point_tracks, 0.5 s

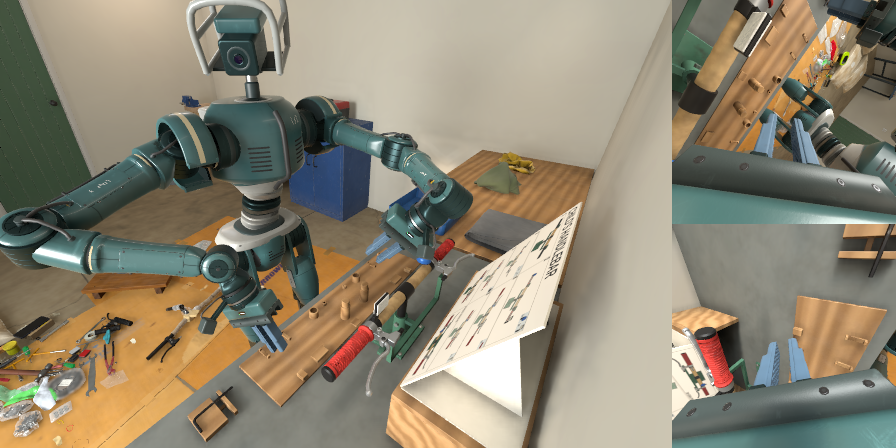R -122 250 635, 46 85 27, -81 27 53, 14. L 91 67 696, -59 55 59, -77 -61 -20, 21. Base. Camera 656, 0 -87 -49
0: (244.9, 298.6, 0.602)
1: (281.9, 343.1, 0.626)
2: (270.3, 344.1, 0.644)
10: (414.4, 223.5, 0.625)
11: (368.4, 247.0, 0.692)
12: (381.8, 257.8, 0.700)
base: (0.000, 0.000, 0.000)

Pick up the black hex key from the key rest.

0: (244.6, 298.8, 0.602)
1: (281.7, 343.2, 0.626)
2: (270.1, 344.2, 0.644)
10: (414.1, 223.5, 0.625)
11: (368.1, 247.1, 0.691)
12: (381.6, 257.8, 0.700)
base: (0.000, 0.000, -0.242)
